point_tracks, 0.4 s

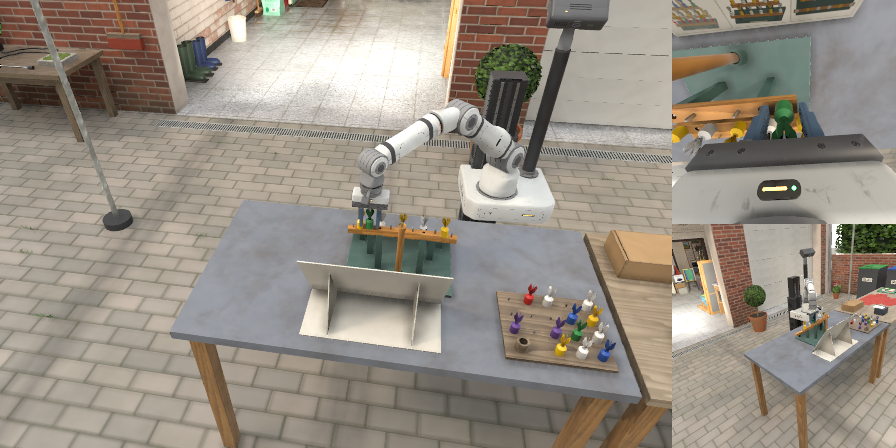R 108 -4 1490, 1 78 62, -99 -10 14, 42. Base. Camera 1126, -1 -78 -62
0: (370.0, 191.0, 1.415)
1: (378.2, 222.7, 1.486)
2: (359.0, 220.8, 1.494)
base: (0.000, 0.000, 0.000)

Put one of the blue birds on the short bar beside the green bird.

0: (370.4, 190.0, 1.413)
1: (378.5, 221.8, 1.483)
2: (359.3, 219.8, 1.492)
base: (0.000, 0.000, 0.001)
